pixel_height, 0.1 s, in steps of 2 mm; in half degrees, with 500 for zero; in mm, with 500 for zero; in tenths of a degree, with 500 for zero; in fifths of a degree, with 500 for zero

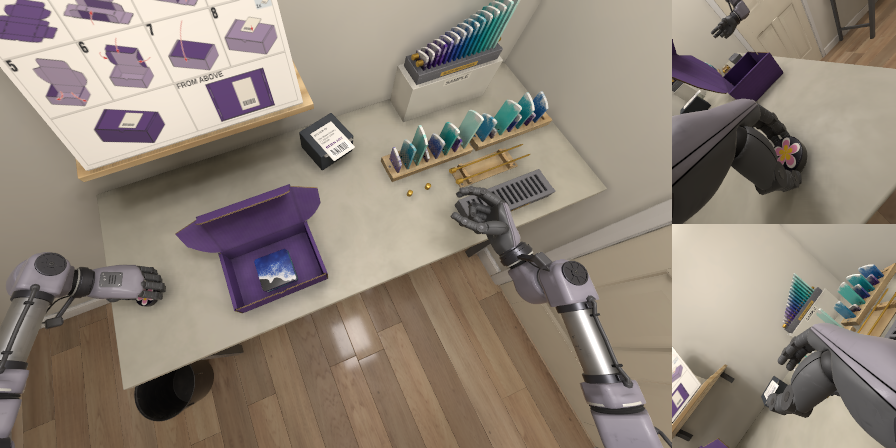R 274 611 282, -93 0 38, 38 0 93, 44, tips 15 17 124, 23 76 126, 5 76 125, -11 40 66, -27 38 59. L -482 794 113, 0 100 0, -99 0 -12, 45, tips 15 -16 124, 23 -76 126, 5 -75 125, -13 -69 121, -33 -70 109. Base. Head 0 69. Camera 1661, 0 93 36, 100 0 0

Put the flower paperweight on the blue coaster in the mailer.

R460204525500500500499t500500500i500500500m500500500r500500500l500500500 L144294439500500500485t501483497i499511499m500507498r500500500l500500500 B500500500
